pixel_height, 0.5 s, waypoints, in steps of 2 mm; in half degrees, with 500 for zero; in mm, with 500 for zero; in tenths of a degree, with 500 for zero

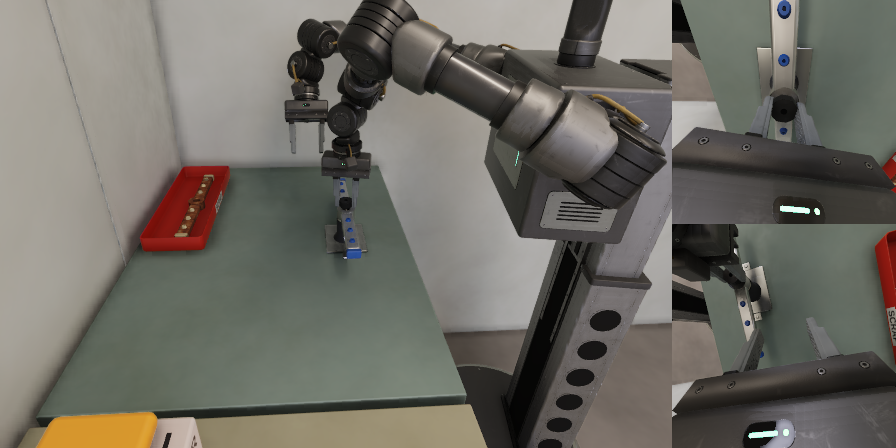R -72 398 1058, 3 87 -49, -100 0 -5, 60. L 28 482 924, 0 100 0, -99 0 15, 30. Base. Camera 1442, 0 51 86, 100 -1 0

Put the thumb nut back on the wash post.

R306148522 L345199481500620500470 B500500500
